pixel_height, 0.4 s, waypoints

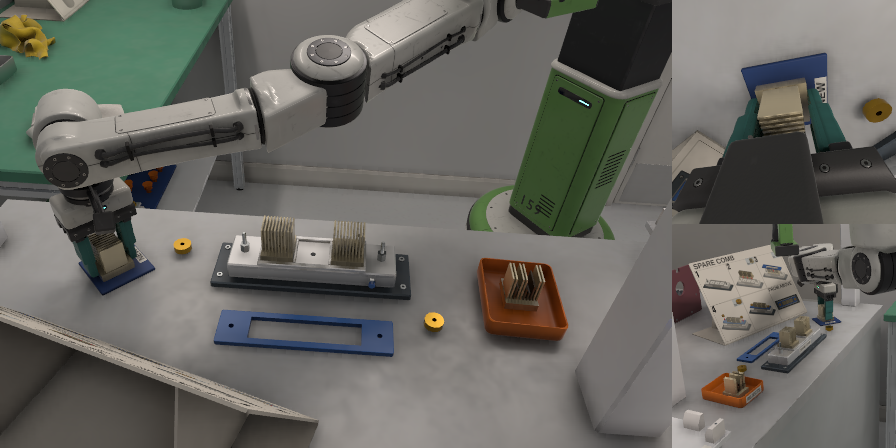R -316 581 590, 0 100 0, 74 0 67, 49. Base. Camera 608, 3 65 76, 100 -4 0

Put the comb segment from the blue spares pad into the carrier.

R108249042500499500490 B500500500
